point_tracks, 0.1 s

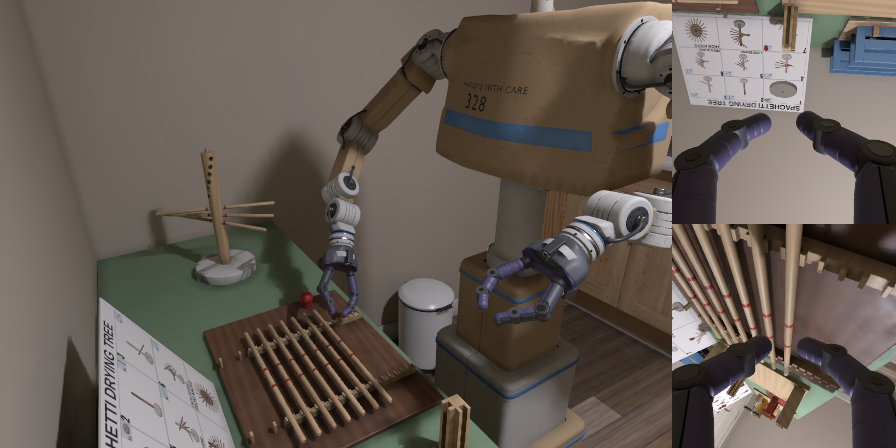R 5 195 999, -5 93 -36, 82 24 52, 18, tips 0 -17 146, 0 17 146. L 225 122 626, -81 57 -11, 42 44 -80, 18, tips 0 17 146, 0 -17 146. Base. Camera 654, -5 -92 -39
0: (339.6, 258.0, 1.042)
1: (330.4, 307.6, 0.989)
2: (344.2, 310.0, 1.009)
3: (0.000, -0.017, 0.146)
4: (0.000, 0.017, 0.146)
10: (556.8, 259.4, 0.639)
11: (502.5, 316.7, 0.611)
12: (483.7, 300.8, 0.642)
13: (0.000, 0.017, 0.146)
14: (0.000, -0.017, 0.146)
base: (0.000, 0.000, 0.000)

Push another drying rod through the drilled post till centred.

0: (341.3, 262.3, 1.041)
1: (332.6, 312.1, 0.986)
2: (346.1, 314.4, 1.007)
10: (556.9, 259.7, 0.639)
11: (502.7, 317.0, 0.611)
12: (483.7, 300.9, 0.641)
13: (0.000, 0.018, 0.146)
14: (0.000, -0.018, 0.146)
